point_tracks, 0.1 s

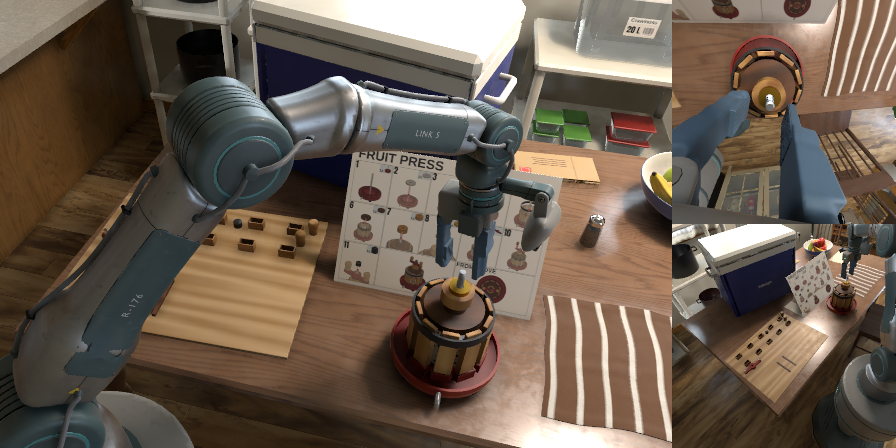R 227 71 938, 9 79 61, 84 27 -47, 43. Base. Camera 1706, 2 -74 -67
0: (478.4, 207.6, 0.865)
1: (455.7, 260.9, 0.953)
2: (492.5, 272.5, 0.923)
base: (0.000, 0.000, 0.000)

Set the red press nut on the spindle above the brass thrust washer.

0: (469.8, 192.7, 0.855)
1: (451.7, 249.4, 0.939)
2: (479.2, 256.9, 0.919)
